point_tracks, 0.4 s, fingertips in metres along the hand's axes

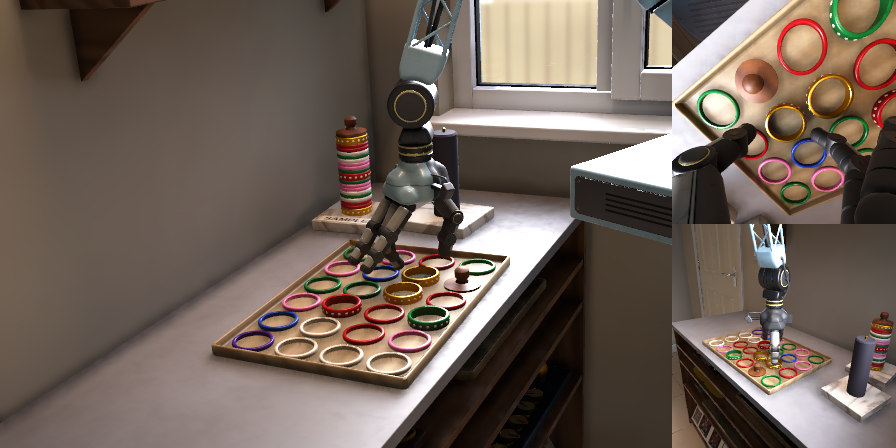R 153 51 1679, 8 94 33, -90 21 -39, 74, tips 0 -50 176, 30 125 157, 0 47 178, -30 119 162. Camera 671, -8 -94 -33
0: (416.6, 187.7, 1.639)
1: (442.1, 245.2, 1.697)
2: (397.4, 257.0, 1.661)
3 thumb: (0.000, -0.050, 0.176)
4 index: (0.030, 0.125, 0.157)
5 middle: (0.000, 0.047, 0.178)
6 ring: (-0.030, 0.119, 0.162)

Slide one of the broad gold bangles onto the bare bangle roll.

0: (415.0, 204.1, 1.649)
1: (440.3, 260.9, 1.707)
2: (395.6, 272.7, 1.671)
5 middle: (0.000, 0.048, 0.179)
6 ring: (-0.030, 0.125, 0.156)
